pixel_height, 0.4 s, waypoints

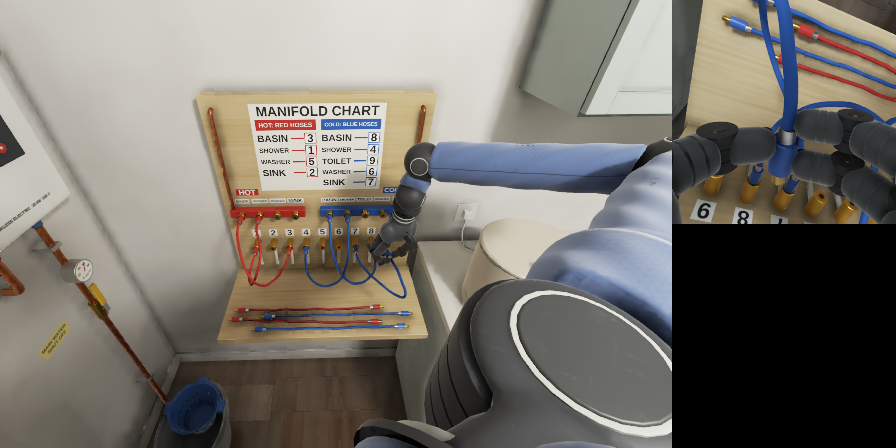R 166 675 720, -8 98 18, -95 -2 -32, 10, tips 0 -16 158, 15 15 160, -15 16 160. Base. Head -48 37. Camera 965, 0 60 80, 100 0 0

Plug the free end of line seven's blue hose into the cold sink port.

R407233336500518497490t500513493i500489495m500488494 B500500500
